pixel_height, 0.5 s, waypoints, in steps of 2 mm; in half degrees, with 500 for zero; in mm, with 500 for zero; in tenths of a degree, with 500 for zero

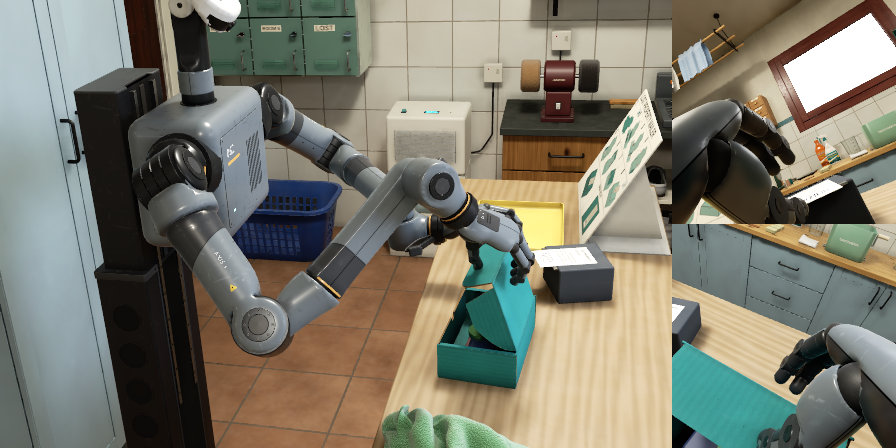R 239 655 1325, 6 93 36, 97 3 -23, 45, tips 17 16 123, 26 78 125, 6 78 124, -15 78 121. L 312 739 1591, 82 50 -29, -53 85 -2, 33, tips 17 -22 124, 26 -72 125, 6 -72 124, -13 -40 67. Base. Camera 1688, -2 39 92, 100 5 0

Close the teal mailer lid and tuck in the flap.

R502277503510485536502t499498501i500500500r500499500 L509242474500500500501t500500500i500500500m500500500r500500500 B500500500
